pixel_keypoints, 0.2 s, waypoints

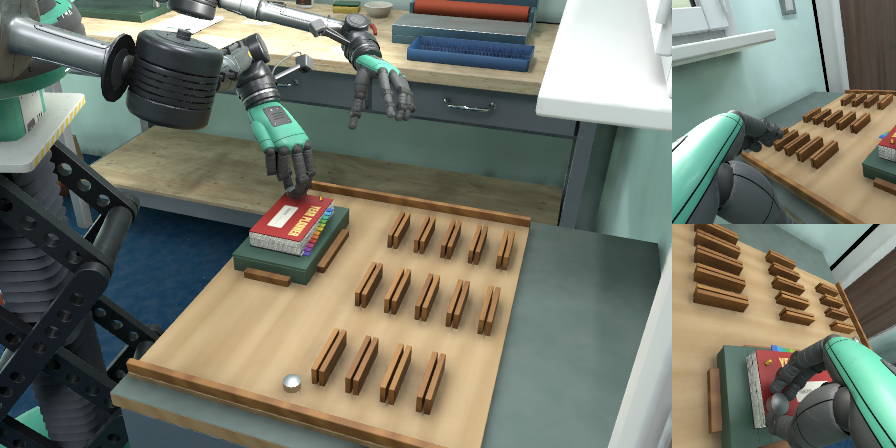R -70 -63 1063, 2 87 49, 57 39 -72, 16, tips 15 32 124, 24 62 125, 6 64 125, -10 42 59, -22 41 53. L 66 -193 1177, -10 99 -12, -58 4 81, 96, tips 15 12 123, 21 -106 124, 4 -106 125, -13 -107 122, -28 -104 102. Base. Camera 580, 0 -86 -52

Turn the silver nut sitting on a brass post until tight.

R453337499450434501463447498t500499500i500501500m500502500r500500499l500501499 L542247500 B500500500
